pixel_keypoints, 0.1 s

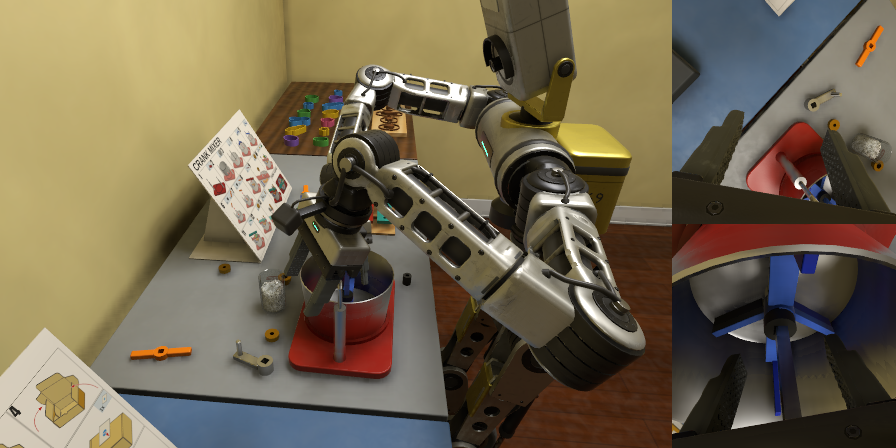R 21 115 963, 8 99 8, 98 -10 16, 64. L -45 86 642, -38 77 52, -42 -64 64, 64. Base. Camera 705, 0 -86 -52

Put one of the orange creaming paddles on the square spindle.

R505472480489564480530557480 L500491500 B500500500
